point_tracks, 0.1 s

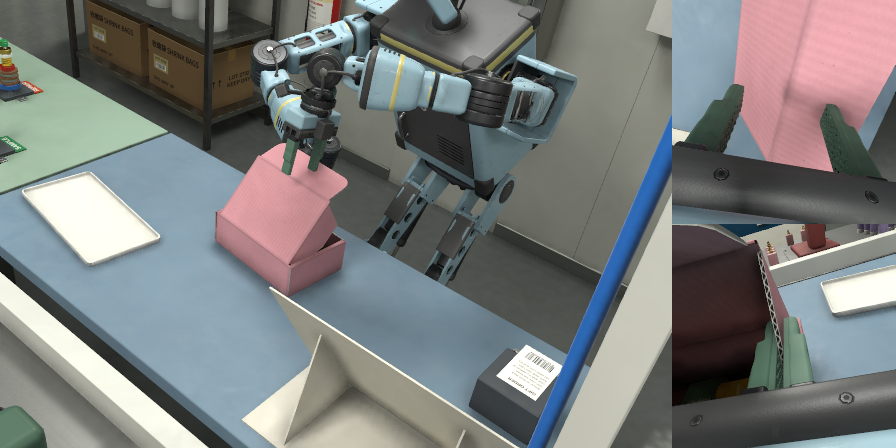R -176 -91 1541, -71 39 -59, -70 -46 55, 2. L -72 -118 1422, -26 87 41, 66 -15 74, 66. Base. Camera 933, 12 -82 -56
0: (295.7, 163.7, 1.611)
1: (258.5, 184.2, 1.535)
2: (252.1, 179.9, 1.547)
10: (314.4, 110.1, 1.372)
11: (314.0, 163.5, 1.453)
12: (284.6, 167.2, 1.390)
base: (0.000, 0.000, 0.000)

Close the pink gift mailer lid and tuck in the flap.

0: (295.3, 163.2, 1.609)
1: (257.8, 184.4, 1.535)
2: (251.9, 180.5, 1.546)
10: (314.0, 122.1, 1.389)
11: (313.9, 174.1, 1.470)
12: (284.6, 178.4, 1.407)
